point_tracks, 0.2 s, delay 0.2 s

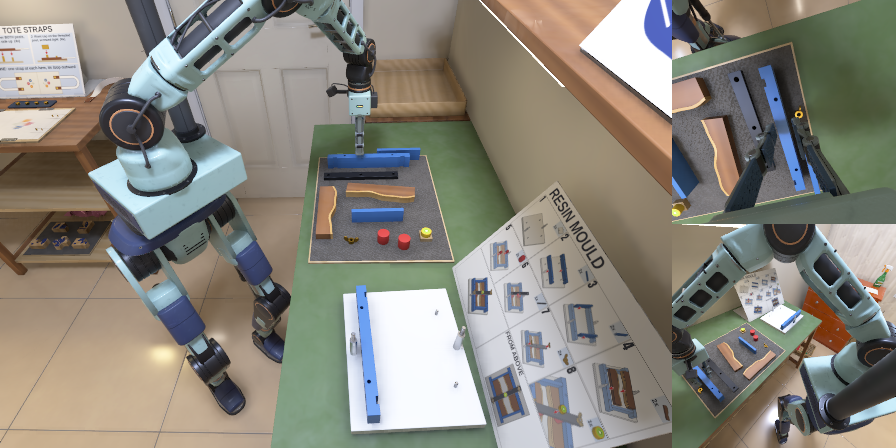R 73 -246 1144, 5 72 70, 3 -70 72, 29. Base. Camera 709, -4 -72 -70
0: (358.4, 108.1, 1.060)
1: (358.6, 148.4, 1.126)
2: (358.3, 139.8, 1.162)
base: (0.000, 0.000, 0.000)

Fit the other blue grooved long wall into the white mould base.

0: (358.3, 109.6, 1.062)
1: (358.6, 149.7, 1.128)
2: (358.3, 141.0, 1.163)
